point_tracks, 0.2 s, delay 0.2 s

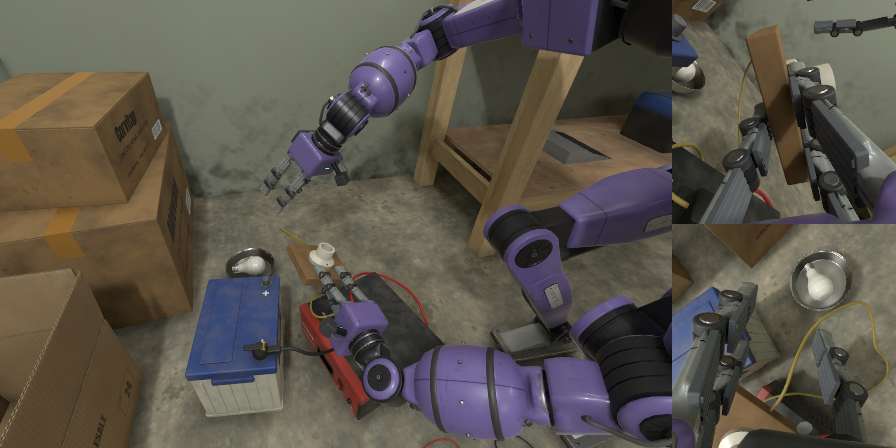R -125 -72 797, -60 59 54, 54 -20 82, 56. L -16 119 728, -41 -58 70, 40 -81 -43, 20. Camera 806, 3 -78 -63
0: (311.0, 158.3, 0.732)
1: (271.8, 195.1, 0.766)
2: (293.1, 191.1, 0.828)
10: (352.4, 320.8, 0.643)
11: (331.4, 270.8, 0.719)
12: (324.3, 284.2, 0.736)

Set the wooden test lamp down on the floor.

0: (347.3, 176.6, 0.677)
1: (303.6, 214.3, 0.716)
2: (327.7, 212.5, 0.773)
10: (352.4, 320.7, 0.643)
11: (329.7, 274.0, 0.723)
12: (326.1, 280.7, 0.732)
